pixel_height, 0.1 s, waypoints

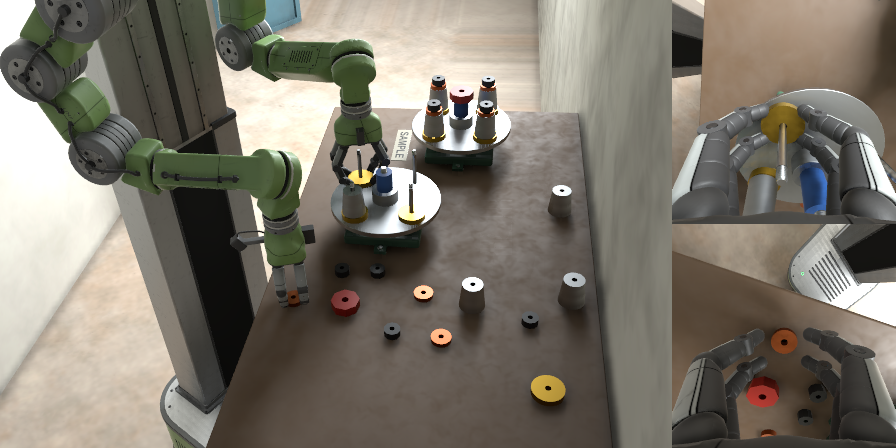R -158 929 978, 0 100 -1, -14 0 99, 42, tips 18 -29 146, 18 29 146, -18 28 146, -18 -29 146. L -23 881 1249, 0 100 0, 99 0 11, 29, tips 19 21 146, 18 -24 146, -18 -25 146, -18 22 146. Base. Camera 960, -5 63 78, 100 8 0

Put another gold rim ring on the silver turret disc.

R291289027500501500499t500501500i500499500m500500500r500501500 L360175077500499499486t499491497i500513496m501513496r501487496 B500500500
